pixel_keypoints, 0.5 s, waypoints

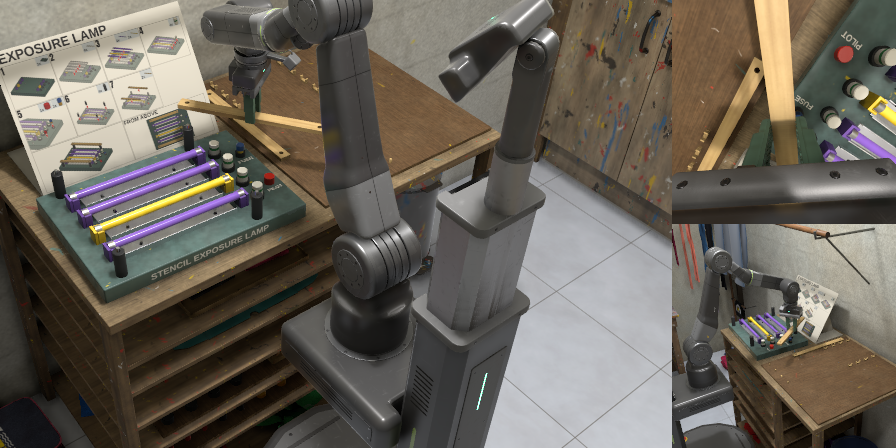R -173 -231 1779, -5 75 66, -25 63 -74, 25. Base. Camera 1135, 5 -76 -65

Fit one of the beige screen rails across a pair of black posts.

R331277472334349467336357478 B500500500
